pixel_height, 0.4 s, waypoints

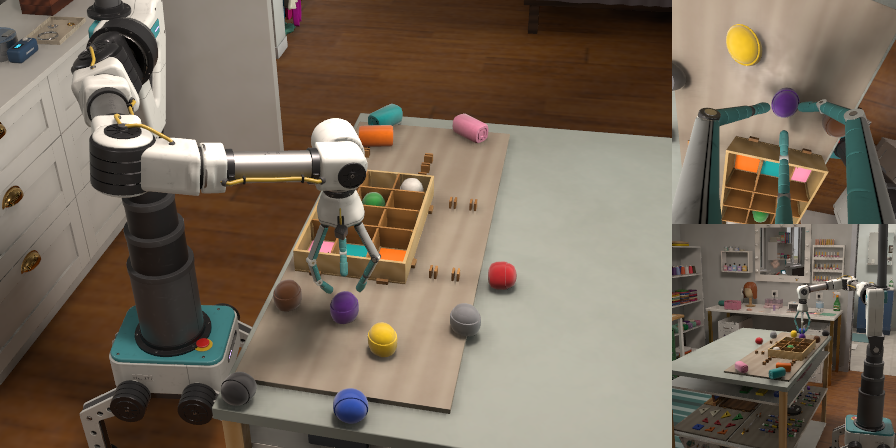R -31 1065 1384, 0 100 1, -87 0 49, 49, tips 0 -31 199, 27 16 199, -27 15 199. Base. Camera 1158, -2 56 83, 100 4 0

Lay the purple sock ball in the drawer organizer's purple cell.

R343288083499501500499t500500500i500500500m501499500
